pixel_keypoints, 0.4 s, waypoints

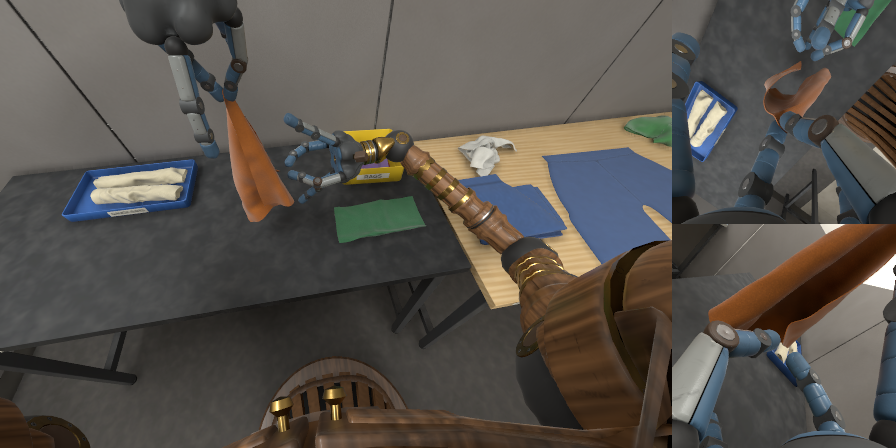R -107 -137 636, -96 24 -17, -29 -84 46, 17, tips 0 -20 177, 139 0 164, 0 17 176, -143 0 161. L -185 -219 424, 0 36 93, 100 0 0, 0, tips 0 7 180, 116 0 177, 1 -7 183, -115 0 177. Base. Head -10 54. Camera 650, 0 -58 -81

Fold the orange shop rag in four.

R496394512453420504450410493t500502499i502500498m500496499r502500501 L346174499t500485492i501500499m500522487r500500500 B500500500
